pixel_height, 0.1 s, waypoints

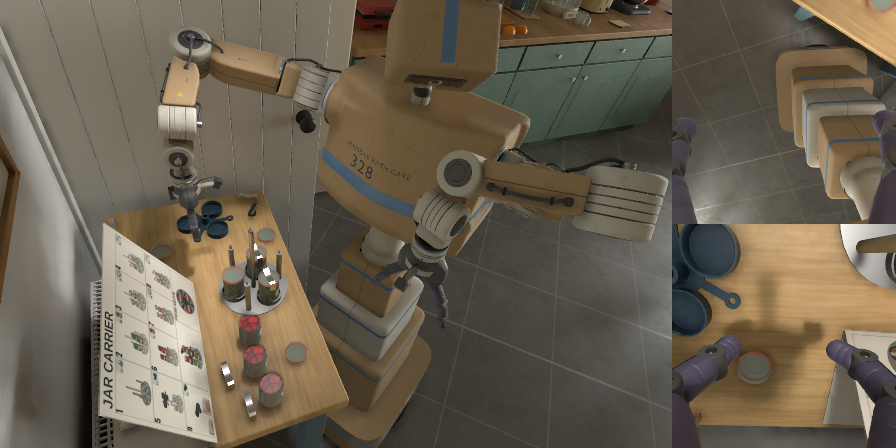R -290 825 798, 1 100 0, 36 0 -93, 63, tips 0 -40 146, 0 40 147. L 213 681 493, 0 100 0, -80 0 61, 126, tips 0 75 146, 0 -74 147. Base. Camera 955, 7 70 71, 99 -10 0

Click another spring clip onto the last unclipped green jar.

R181243072500499501499t500501499i500499499 L408300273501499500500 B500501500
